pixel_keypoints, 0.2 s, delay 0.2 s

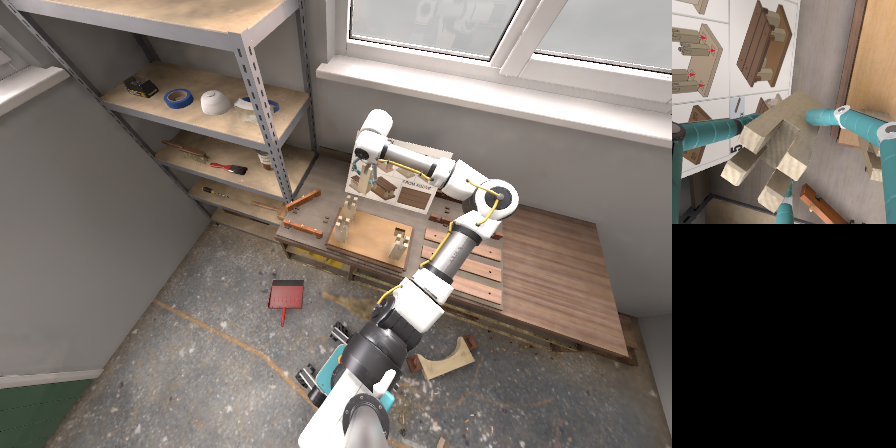R 136 -209 948, 5 27 96, -69 70 -16, 44, tips 0 -25 199, 27 14 201, -25 16 201. Base. Head -50 60. Camera 949, 0 -50 -87

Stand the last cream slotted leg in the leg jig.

R544423496547442489537450498t500506499i472493492m527492492 B500500500
